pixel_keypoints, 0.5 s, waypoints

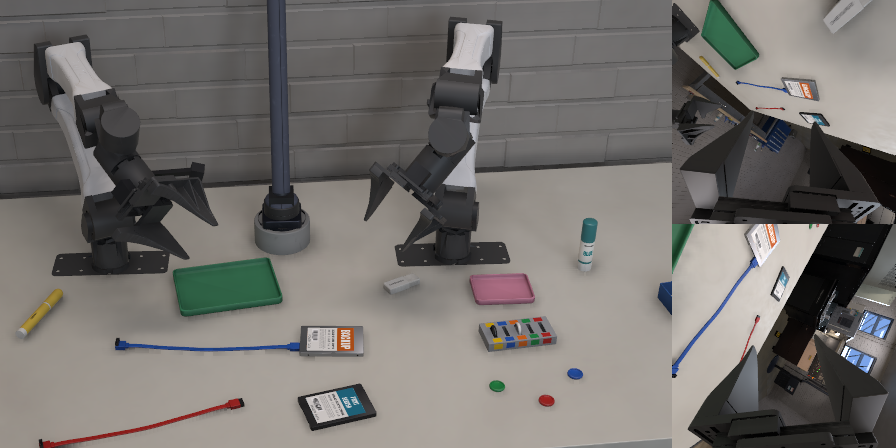R -212 20 1707, 60 75 -29, 61 -66 -44, 75. L 82 10 1784, -63 77 7, 74 63 -26, 75. Camera 1104, 0 -85 -53

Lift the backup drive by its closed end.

R318432499344548498378487497 L590496475549604476524545498
